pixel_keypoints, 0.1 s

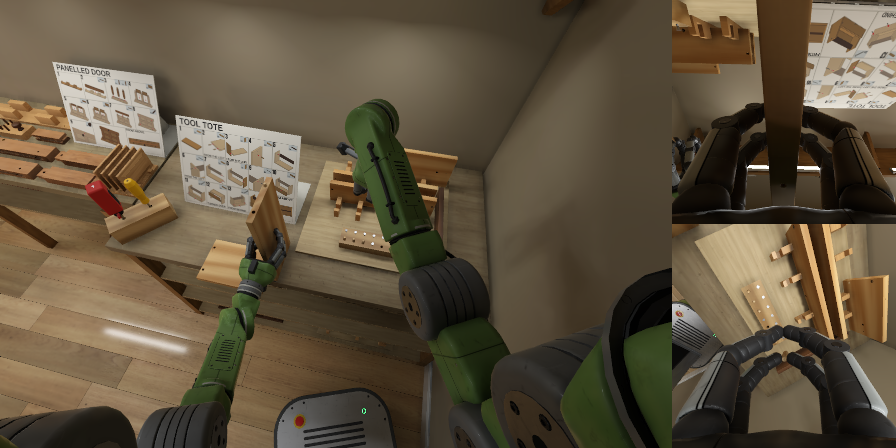R 94 -86 771, 12 34 93, 56 -80 22, 0, tips 18 -7 146, 18 6 146, -18 10 147, -18 -10 147. L -177 32 850, 22 -81 54, -98 -18 12, 9, tips 18 12 146, 18 -13 146, -18 -12 146, -18 13 146. Base. Camera 1665, 0 -56 -83

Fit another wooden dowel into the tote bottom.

R528399473528443476531433478t500502499i500497499m500495498r500505498 L420574502433515501440517502t500468481i499548460m499548458r500454465 B500500500
